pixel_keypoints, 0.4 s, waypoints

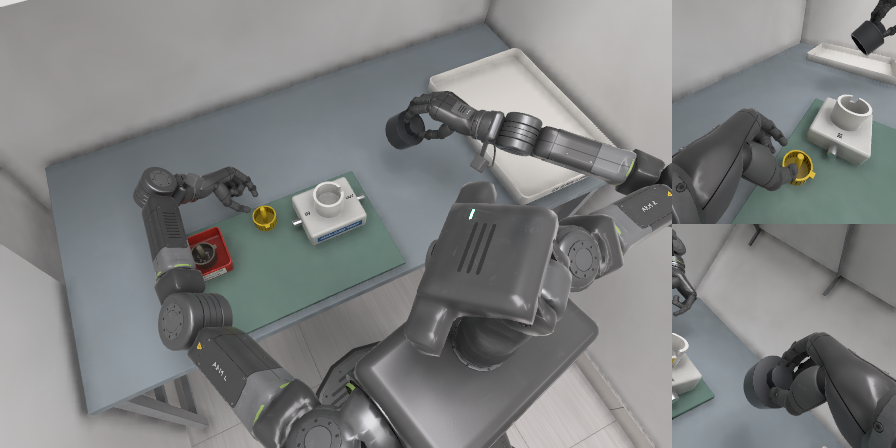R 181 -219 973, -50 8 86, -65 -69 -31, 30, tips 16 25 124, 20 71 125, 4 70 125, -12 66 122, -28 68 109. L -206 -56 1034, 62 53 57, -29 84 -46, 17, tips 15 -24 124, 15 -70 125, 7 -43 74, -10 -40 66, -21 -39 60. Base. Camera 1825, 0 -48 -88

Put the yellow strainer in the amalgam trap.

R617327499584361497574344502t504539483i500476492m500486495r500499500l500500500 L380425509415477510420462507t500498500i500503500m500499500r500499500l500499499 B500500500
